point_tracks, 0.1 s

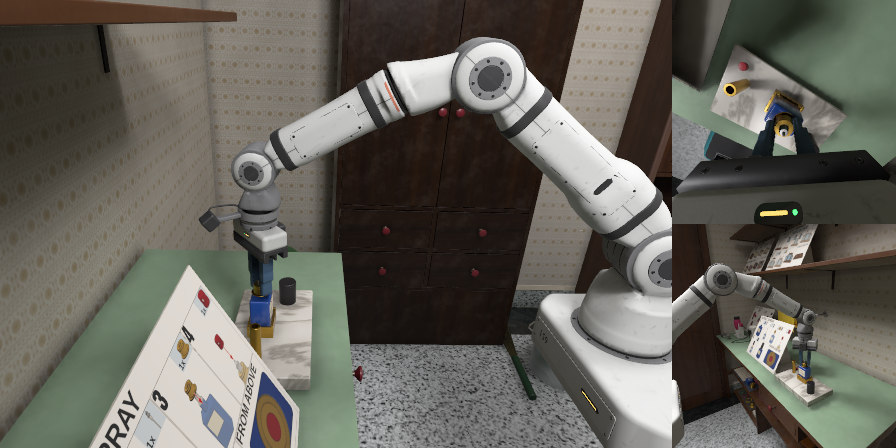R -137 110 833, -4 91 41, -62 -34 71, 25. Camera 573, 4 -91 -41
0: (258.1, 223.2, 0.784)
1: (266.4, 288.4, 0.817)
2: (254.0, 277.6, 0.849)

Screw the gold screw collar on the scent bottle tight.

0: (258.3, 223.9, 0.784)
1: (260.4, 291.7, 0.809)
2: (259.5, 275.6, 0.858)
